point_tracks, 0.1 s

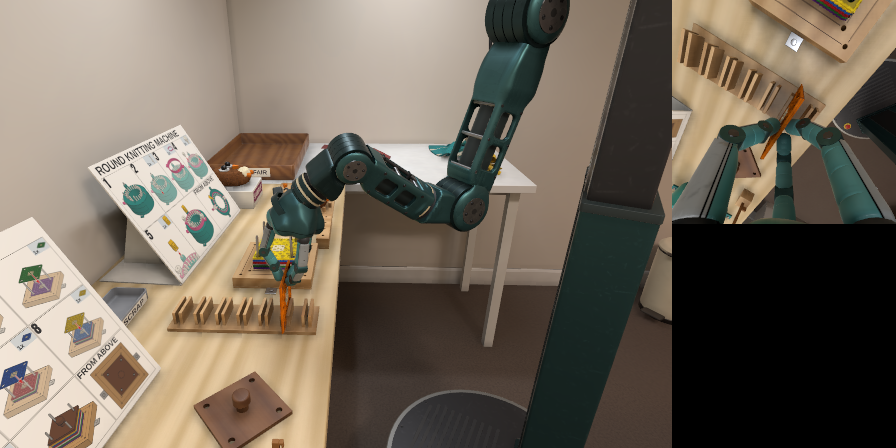R -87 91 765, -17 90 41, 98 17 3, 8, tips 0 -14 153, 9 5 154, -11 6 152. Base. Camera 503, -1 -91 -41
0: (295.7, 213.3, 0.716)
1: (279.6, 272.0, 0.764)
2: (294.7, 274.6, 0.765)
3: (0.000, -0.014, 0.153)
4: (0.009, 0.005, 0.154)
5: (-0.011, 0.006, 0.152)
base: (0.000, 0.000, 0.000)

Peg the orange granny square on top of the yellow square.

0: (295.7, 213.1, 0.716)
1: (281.7, 272.3, 0.764)
2: (292.6, 274.1, 0.765)
3: (0.000, 0.006, 0.142)
4: (-0.014, -0.008, 0.136)
5: (0.012, -0.007, 0.136)
